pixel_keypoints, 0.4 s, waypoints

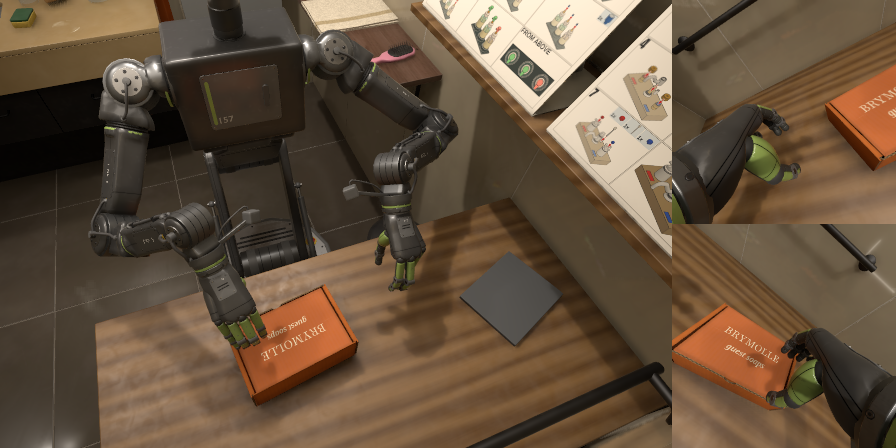R -165 182 817, 9 59 80, 50 67 -55, 66, tips 15 6 125, 21 88 125, 4 87 126, -13 88 121, -28 90 109. L 110 103 896, -18 72 67, -43 -67 60, 56, tips 15 -12 124, 24 -82 125, 6 -83 125, -10 -40 66, -22 -40 59. Base. Camera 1734, 3 -59 -81

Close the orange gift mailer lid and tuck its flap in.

R340630432366644441379696440t500500500i500500500m500500500r500500500l500500500 L566512501541549503560593498t500501500m500499500r500499499l500500499 B499499500
